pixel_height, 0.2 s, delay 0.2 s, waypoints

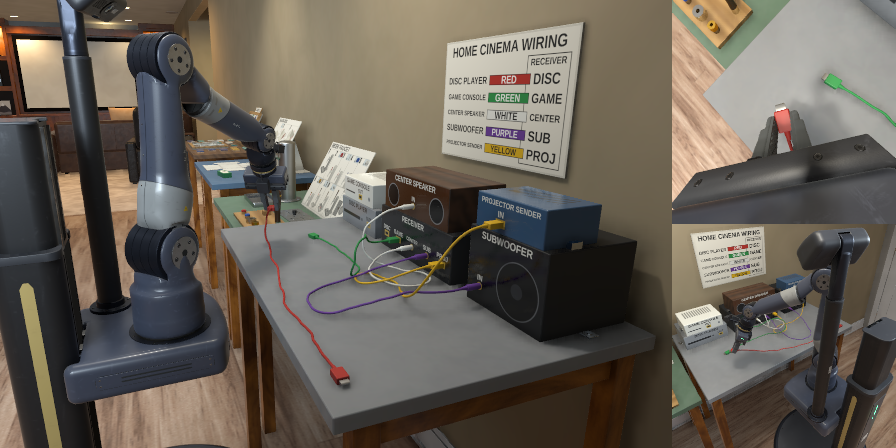R -182 311 1334, 6 89 45, 99 0 -13, 20. Base. Camera 420, 0 26 96, 100 1 0

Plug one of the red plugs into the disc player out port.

R282201116500520499481 B501499500
